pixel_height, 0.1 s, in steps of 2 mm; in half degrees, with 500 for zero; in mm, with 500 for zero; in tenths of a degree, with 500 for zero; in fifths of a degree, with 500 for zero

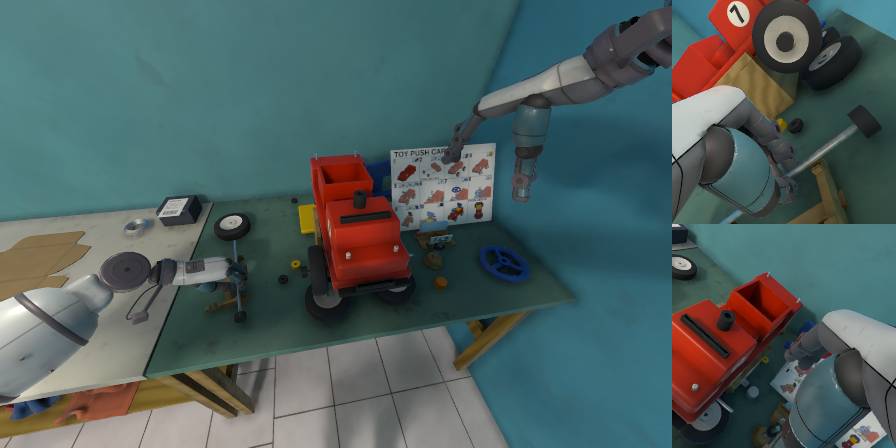R 255 188 353, 0 100 -1, -40 1 92, 119, tips 21 -14 152, 30 130 154, 6 130 155. L -295 575 381, 25 93 28, -88 34 -34, 2, tips 22 -46 153, 34 -68 154, 9 -69 154. Base. Head -9 41. Camera 1412, 0 66 75, 100 0 0

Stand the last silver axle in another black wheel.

R482170612 L232275436497498496498t503475490i498513495m499513494 E499500
